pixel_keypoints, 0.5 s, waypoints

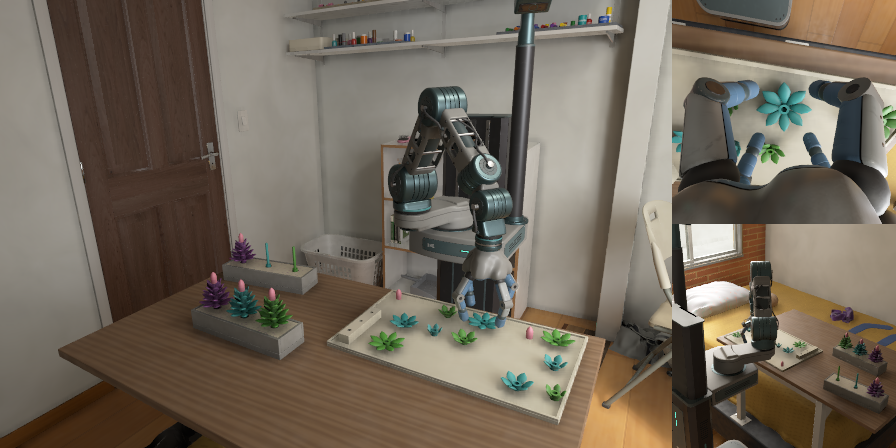R 356 205 1139, 4 95 30, 33 27 -91, 92, tips 0 -56 158, 55 0 158, 0 55 158, -55 0 158. Base. Camera 601, -4 -95 -30

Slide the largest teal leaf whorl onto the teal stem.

R648569506632621508661655503t500500500i500500500m500500500r500500500 B500500500
